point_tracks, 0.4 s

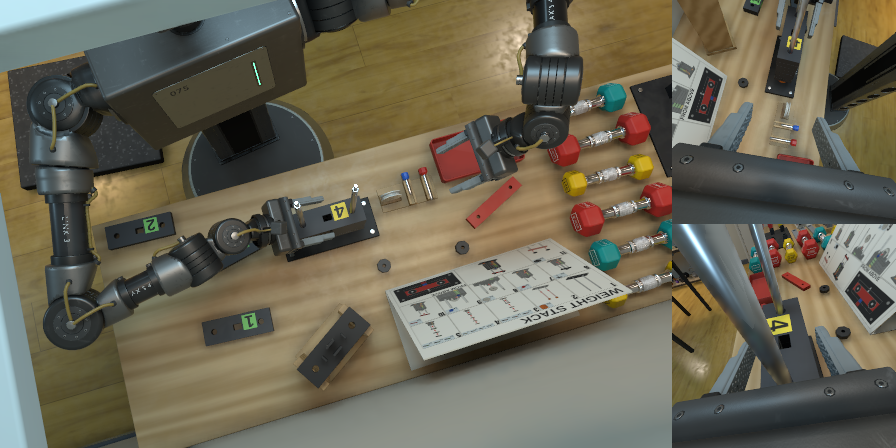R -28 -12 1174, 88 -18 44, 28 94 -17, 72. L 222 -107 1063, -62 32 72, -28 -94 18, 72. Base. Camera 1311, 0 -18 -98
0: (269.4, 227.8, 1.122)
1: (315.8, 197.3, 1.182)
2: (327.7, 237.7, 1.166)
10: (501.4, 141.7, 0.977)
11: (442.0, 146.2, 1.071)
12: (457.1, 190.2, 1.055)
base: (0.000, 0.000, 0.000)

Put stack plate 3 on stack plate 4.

0: (238.1, 234.8, 1.085)
1: (285.8, 201.2, 1.147)
2: (299.6, 242.4, 1.132)
10: (501.4, 141.6, 0.977)
11: (442.0, 146.2, 1.071)
12: (457.1, 190.1, 1.055)
